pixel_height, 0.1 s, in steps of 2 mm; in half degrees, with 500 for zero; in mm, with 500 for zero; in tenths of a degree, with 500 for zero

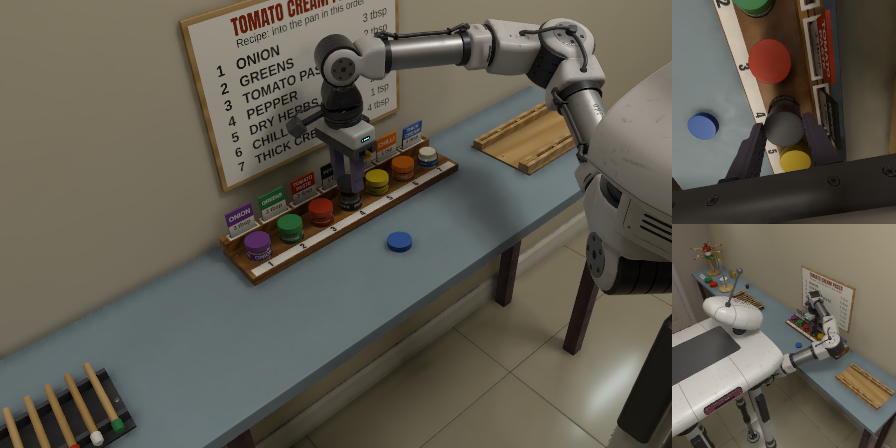R -26 584 839, 0 100 0, -61 0 79, 41. Base. Camera 1379, -5 63 77, 100 8 0

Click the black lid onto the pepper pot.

R348185390500500500490 B500500500
